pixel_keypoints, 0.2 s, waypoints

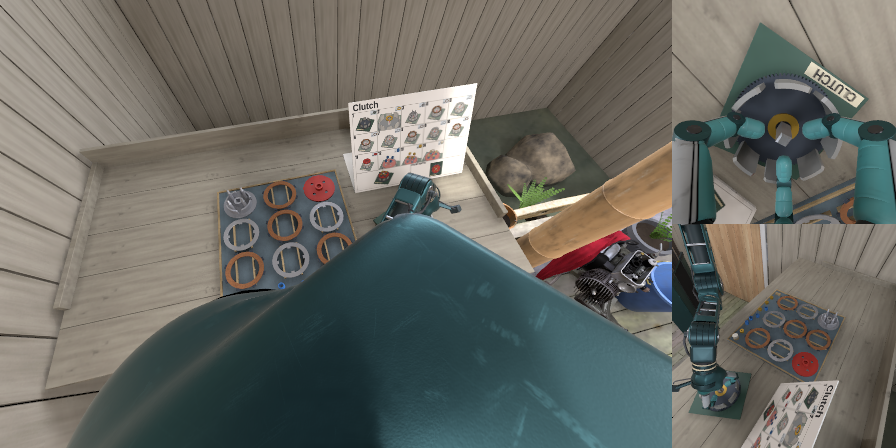R 250 -11 824, 3 48 87, -78 55 -28, 46, tips 0 -32 137, 27 16 136, -26 15 136. Base. Head -53 63. Camera 776, 0 -46 -89

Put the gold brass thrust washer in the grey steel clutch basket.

R585461495583483498567502494t500497504i504503506m493504507 B500500500 E501500
